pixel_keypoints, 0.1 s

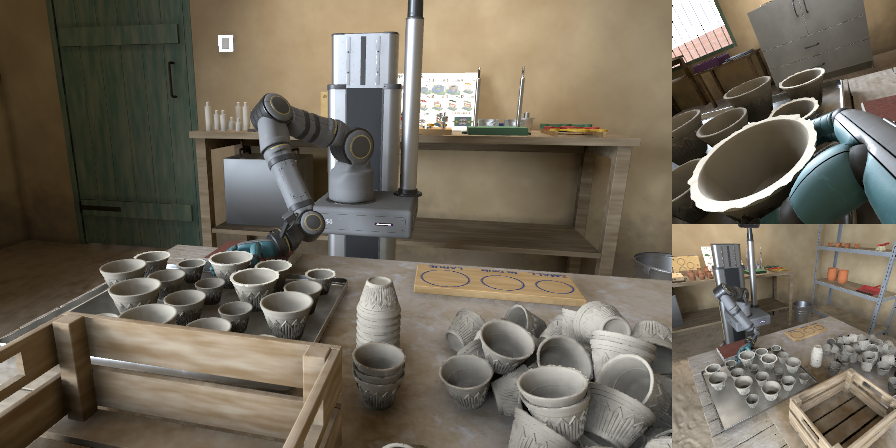R -222 101 993, -31 61 -73, -94 -9 33, 78, tips 13 -5 104, 18 85 105, 3 86 105. Base. Camera 379, 0 -97 -25

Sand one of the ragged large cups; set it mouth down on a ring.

R421516500414573502379564499t500505500i500495500m500494500 B500500500
